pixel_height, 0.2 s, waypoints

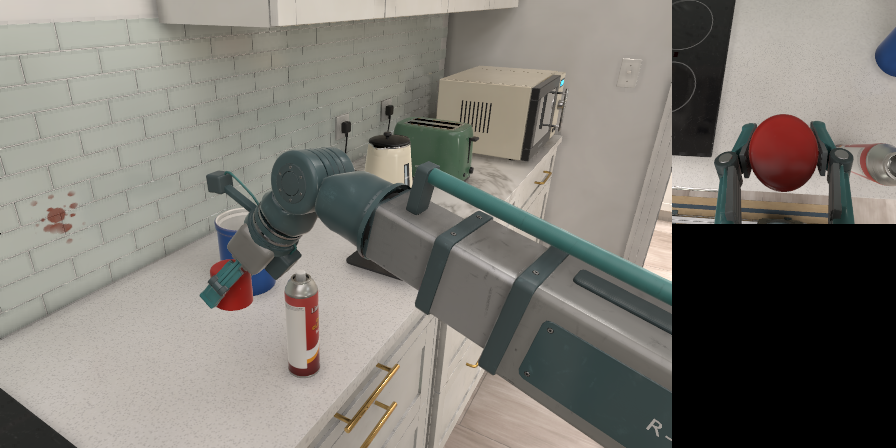R -151 361 578, -55 78 30, 47 0 88, 51. Base. Camera 595, 0 42 91, 100 0 0

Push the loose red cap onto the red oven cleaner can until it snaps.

R245274234500500500491 B500500500
